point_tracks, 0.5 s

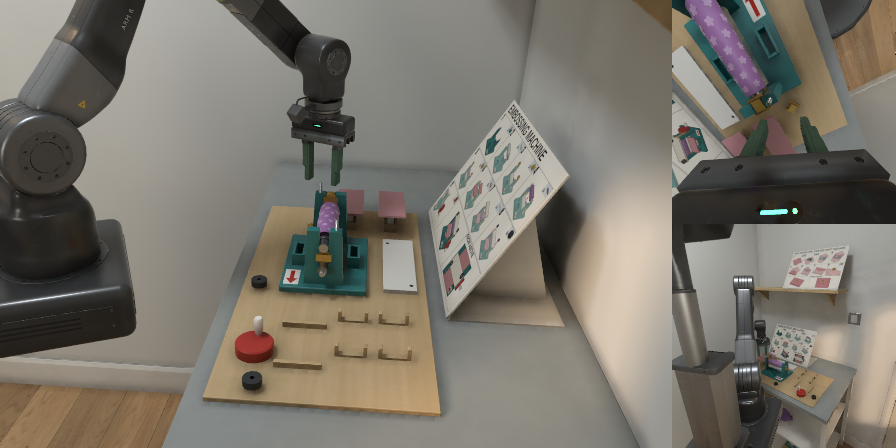R -26 -93 1241, -3 90 44, -89 -22 39, 46. Base. Camera 600, 3 -90 -44
0: (322.4, 114.1, 1.188)
1: (336.6, 177.9, 1.228)
2: (306.2, 171.4, 1.254)
base: (0.000, 0.000, 0.000)

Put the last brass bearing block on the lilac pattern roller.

0: (320.3, 125.7, 1.207)
1: (335.8, 185.9, 1.258)
2: (302.1, 183.8, 1.262)
